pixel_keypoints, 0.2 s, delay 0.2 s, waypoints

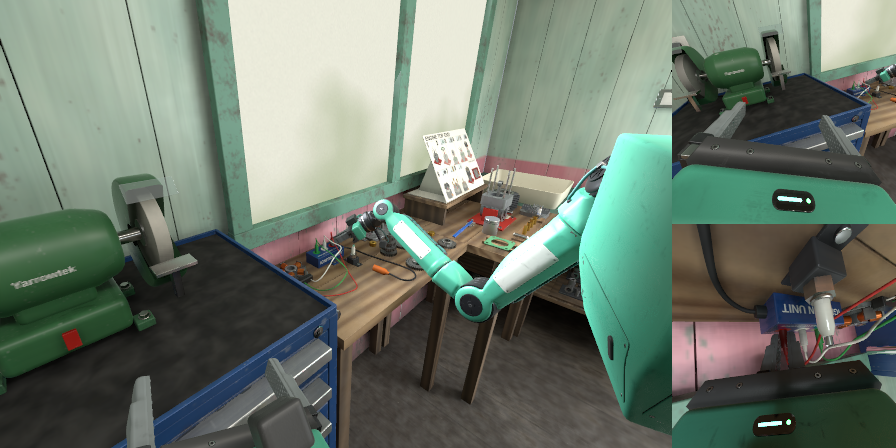R -5 58 1069, -81 47 35, -16 40 -90, 11. L -114 152 293, -54 -27 80, 80 12 58, 110. Base. Camera 539, 1 -92 -40

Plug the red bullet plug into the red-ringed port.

R526497499498520495497524504 L422894495442720497300757495 B500500500
